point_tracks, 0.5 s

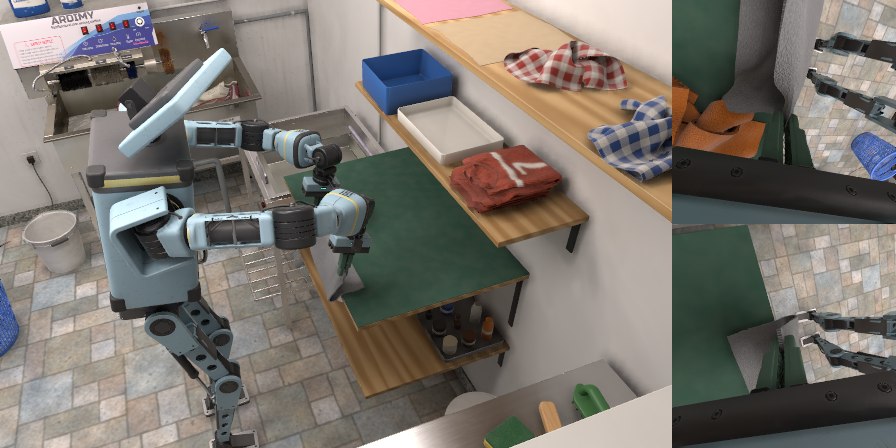R 20 138 1609, -21 89 40, -92 -3 -40, 4. L -67 -41 1811, -19 80 56, -94 3 -35, 4. Base. Camera 2092, -5 -77 -64
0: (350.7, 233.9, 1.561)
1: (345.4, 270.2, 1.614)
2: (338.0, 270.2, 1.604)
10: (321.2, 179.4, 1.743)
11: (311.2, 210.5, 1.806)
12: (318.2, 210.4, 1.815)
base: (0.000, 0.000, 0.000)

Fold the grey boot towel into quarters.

0: (366.6, 240.4, 1.600)
1: (356.3, 275.8, 1.647)
2: (348.8, 275.0, 1.635)
10: (338.0, 186.7, 1.785)
11: (323.3, 216.3, 1.840)
12: (328.7, 217.0, 1.849)
